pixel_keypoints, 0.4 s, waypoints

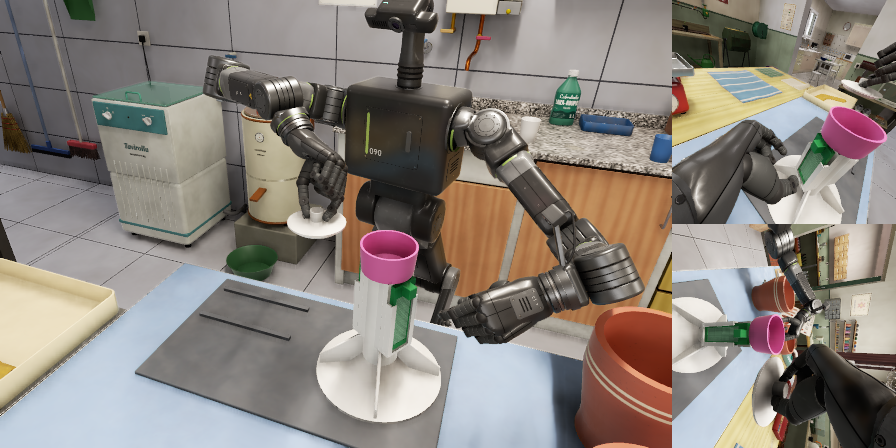R -30 -20 768, -16 97 -19, 97 12 -19, 10, tips 15 29 124, 15 62 125, 7 45 63, -10 43 56, -22 42 51. L 192 136 731, -50 27 82, 78 -27 57, 20, tips 15 -23 124, 15 -72 125, 6 -43 74, -10 -40 66, -22 -40 59. Camera 712, 2 -88 -48

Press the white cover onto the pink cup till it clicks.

R538376485530476478542477484t501509498i501491498m500500500r500500500l501499501 L679609500626616502609632498t501500500i500500500m500500500r500500500l500500499
